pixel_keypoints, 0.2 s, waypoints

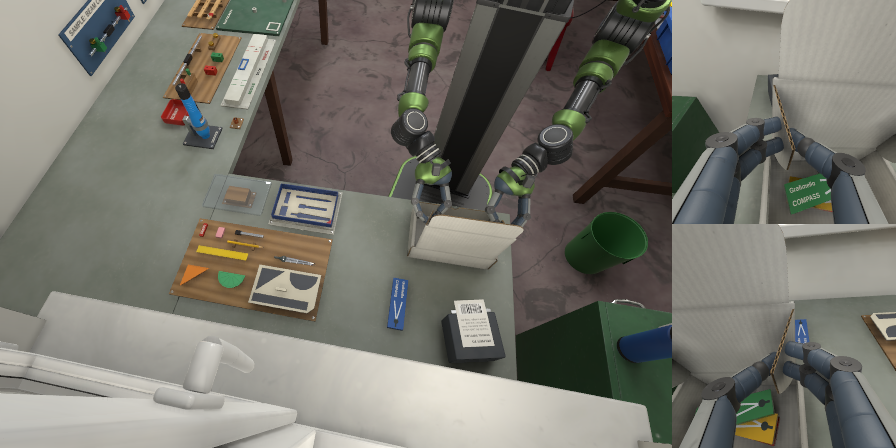R 237 -16 896, -9 100 4, -99 -9 8, 0, tips 0 -10 145, 12 9 146, -12 5 145. L 419 11 876, -21 98 6, -97 -21 13, 0, tips 0 8 144, 12 -10 146, -12 -6 145. Base. Camera 974, -3 -46 -89

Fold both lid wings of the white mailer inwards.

R595414527596482520588481520t500514493i500483493m500494497 L674430525658497519666499519t500486493i500518492m500506498 B500500500
